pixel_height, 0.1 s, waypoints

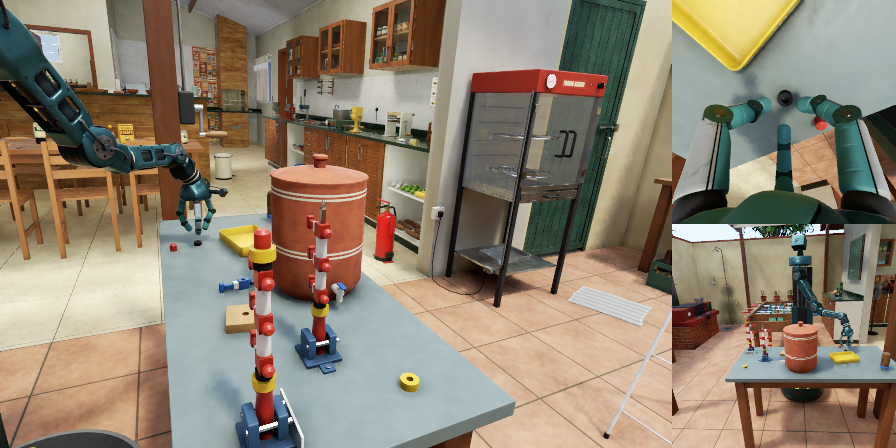R -421 398 1181, -1 100 0, -60 0 -80, 35, tips 0 -26 153, 23 13 153, -22 13 153. Base. Camera 456, 1 30 95, 100 -4 0

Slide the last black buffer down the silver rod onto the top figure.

R196235029499500500499t500502500i499500500m501499500 B500500499
